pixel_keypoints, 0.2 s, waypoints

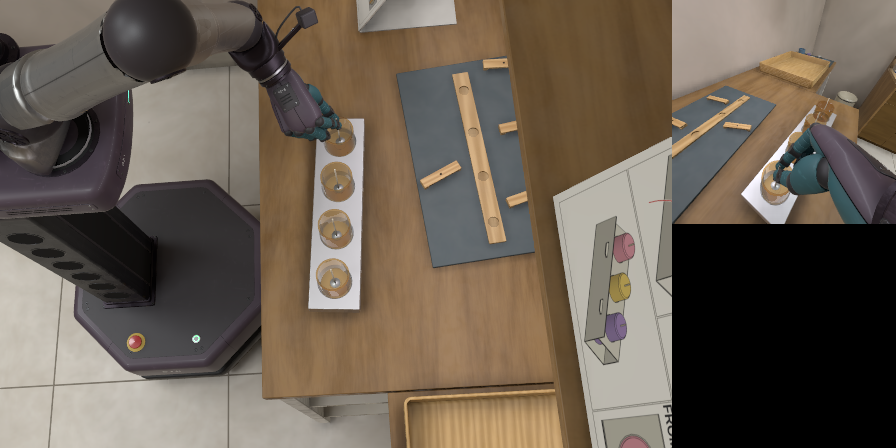R -3 -176 1231, 53 16 83, 25 91 -33, 0, tips 15 39 125, 17 52 126, 7 44 71, -10 41 63, -21 39 57. Base. Camera 2010, -8 -32 -94

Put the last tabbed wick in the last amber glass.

R459322511496343510500362509t501505499i501496499m500500500r500500500l499500501 B500500500
